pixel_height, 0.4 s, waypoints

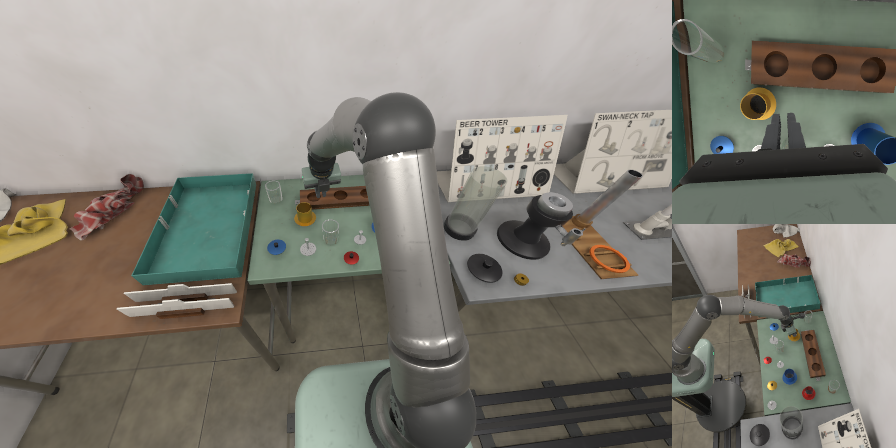R -50 588 634, -7 97 25, 97 0 24, 9. Base. Camera 724, 0 76 65, 100 0 0

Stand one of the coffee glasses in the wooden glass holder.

R329214121500500500569 B500500500
